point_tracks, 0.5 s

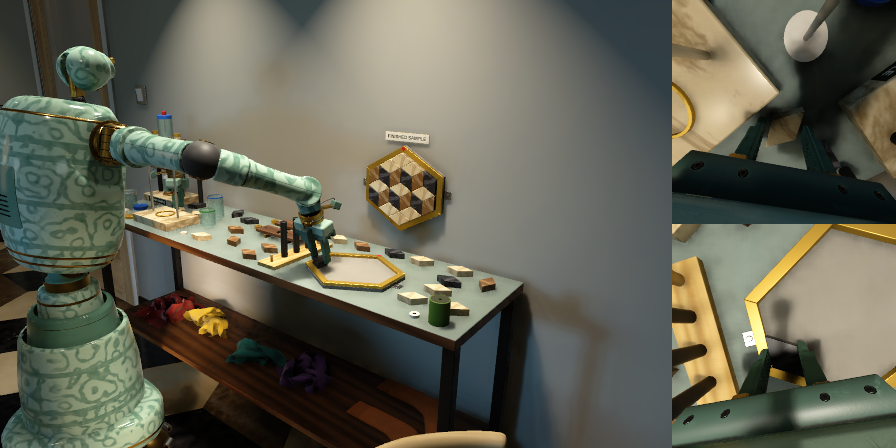R -43 94 1445, 17 86 48, 76 20 -62, 37. L -625 -69 2013, 0 96 29, 4 -29 96, 48. Base. Camera 1305, 0 -96 -29
0: (311.8, 219.7, 1.387)
1: (312.5, 253.7, 1.463)
2: (327.4, 258.4, 1.427)
10: (175.1, 176.0, 1.977)
11: (180.7, 203.4, 2.045)
12: (174.9, 207.9, 1.980)
base: (0.000, 0.000, 0.000)

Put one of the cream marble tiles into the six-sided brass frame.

0: (312.0, 219.1, 1.387)
1: (310.8, 252.4, 1.467)
2: (329.7, 258.4, 1.423)
10: (175.2, 175.6, 1.977)
11: (180.0, 203.7, 2.036)
12: (175.9, 206.9, 1.989)
